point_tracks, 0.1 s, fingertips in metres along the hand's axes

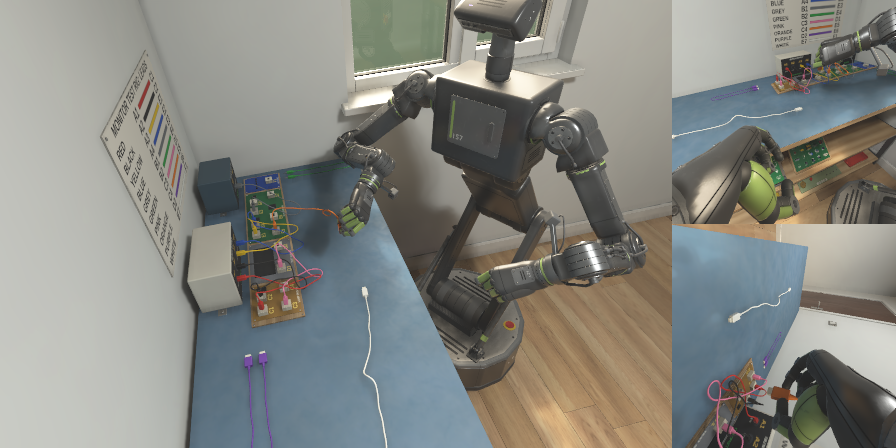R 5 14 1130, -78 57 26, 20 62 -76, 5, tips 17 33 107, 19 59 108, 7 46 63, -10 44 55, -22 41 51. L 377 138 969, 1 34 94, 99 -15 5, 15, tips 17 -26 107, 17 -68 108, 7 -44 74, -10 -40 66, -21 -39 60. Base. Camera 898, -9 -76 -65
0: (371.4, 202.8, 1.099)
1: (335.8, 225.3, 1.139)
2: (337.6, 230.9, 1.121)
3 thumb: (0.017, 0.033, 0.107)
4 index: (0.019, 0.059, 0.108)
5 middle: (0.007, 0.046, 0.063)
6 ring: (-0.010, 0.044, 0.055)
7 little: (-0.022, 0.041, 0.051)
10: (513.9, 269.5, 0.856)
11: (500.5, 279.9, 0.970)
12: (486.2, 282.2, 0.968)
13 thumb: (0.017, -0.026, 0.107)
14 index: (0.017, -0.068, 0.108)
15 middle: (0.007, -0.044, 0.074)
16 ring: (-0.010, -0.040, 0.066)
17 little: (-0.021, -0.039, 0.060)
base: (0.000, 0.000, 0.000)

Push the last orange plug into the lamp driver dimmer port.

0: (371.3, 202.9, 1.098)
1: (335.9, 225.9, 1.137)
2: (337.4, 230.4, 1.122)
3 thumb: (0.017, 0.040, 0.104)
4 index: (0.020, 0.051, 0.104)
6 ring: (-0.010, 0.043, 0.056)
10: (514.0, 269.4, 0.856)
11: (500.6, 279.8, 0.970)
12: (486.1, 282.2, 0.968)
13 thumb: (0.017, -0.025, 0.107)
14 index: (0.018, -0.068, 0.108)
15 middle: (0.007, -0.044, 0.073)
